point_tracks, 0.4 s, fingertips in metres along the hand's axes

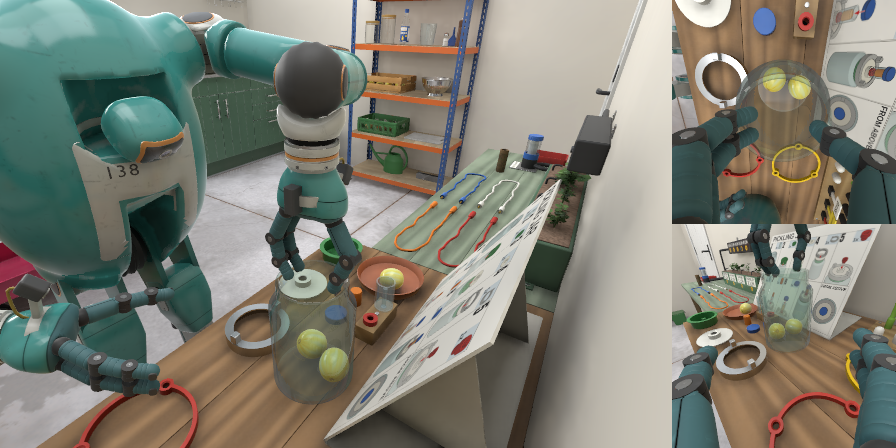R -227 135 456, 94 5 33, 27 46 -85, 126, tips 0 -75 146, 12 74 147, -12 74 147. L -30 65 473, -2 89 46, 83 28 -49, 49, tips 0 34 145, 12 -33 146, -12 -33 147. Base. Camera 1221, 2 -88 -47
0: (37.5, 335.1, 0.416)
1: (161.5, 294.2, 0.517)
2: (143.4, 378.3, 0.394)
3 thumb: (0.000, -0.075, 0.146)
4 index: (0.012, 0.074, 0.147)
5 middle: (-0.012, 0.074, 0.147)
10: (311.3, 186.7, 0.417)
11: (333.9, 282.3, 0.456)
12: (291.6, 263.9, 0.490)
13 thumb: (0.000, 0.034, 0.145)
14 index: (0.012, -0.033, 0.146)
15 middle: (-0.012, -0.033, 0.147)
base: (0.000, 0.000, 0.000)

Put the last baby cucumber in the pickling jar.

0: (37.5, 335.0, 0.416)
1: (161.5, 294.1, 0.517)
2: (143.3, 378.2, 0.394)
10: (335.5, 149.3, 0.435)
11: (360.2, 244.5, 0.473)
12: (308.2, 229.2, 0.507)
13 thumb: (0.000, 0.039, 0.145)
14 index: (0.012, -0.038, 0.146)
15 middle: (-0.012, -0.038, 0.147)
